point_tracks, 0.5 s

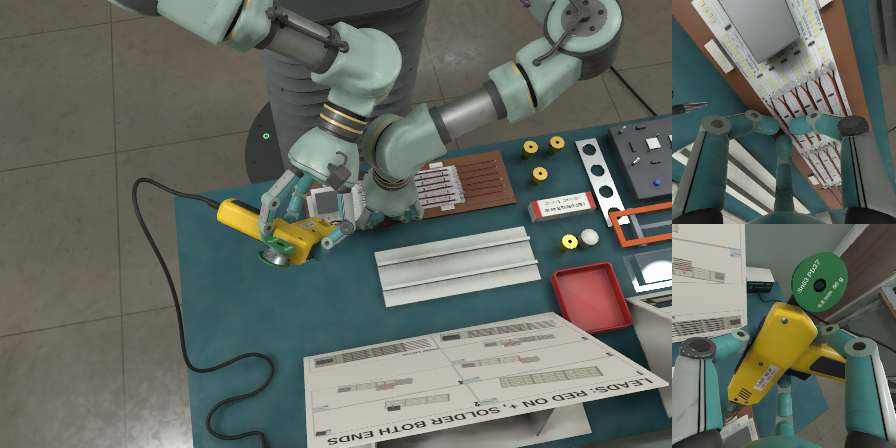R -58 16 772, -40 88 26, -87 -45 21, 63, tips 0 -42 146, 33 18 146, -34 20 146. L 88 -19 1025, 2 38 92, -18 -91 38, 14, tips 0 15 132, 13 -7 133, -13 -7 133. Base. Camera 951, -2 -38 -92
0: (327.2, 153.5, 0.741)
1: (318.8, 249.3, 0.763)
2: (265.9, 220.9, 0.781)
3: (0.000, -0.042, 0.146)
4: (0.033, 0.018, 0.146)
5: (-0.034, 0.020, 0.146)
10: (389.3, 182.4, 0.914)
11: (382.6, 204.1, 1.031)
12: (386.6, 221.1, 1.019)
13: (0.000, 0.015, 0.132)
14: (0.013, -0.007, 0.133)
15: (-0.013, -0.007, 0.133)
base: (0.000, 0.000, 0.000)

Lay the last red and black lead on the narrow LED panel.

0: (341.3, 147.3, 0.763)
1: (327.9, 238.0, 0.787)
2: (285.3, 215.4, 0.801)
3: (0.001, -0.012, 0.137)
4: (0.005, -0.010, 0.129)
5: (-0.019, 0.011, 0.142)
10: (416.2, 175.4, 0.908)
11: (387.5, 200.1, 1.019)
12: (391.7, 217.4, 1.006)
13: (0.000, 0.015, 0.133)
14: (0.012, -0.008, 0.133)
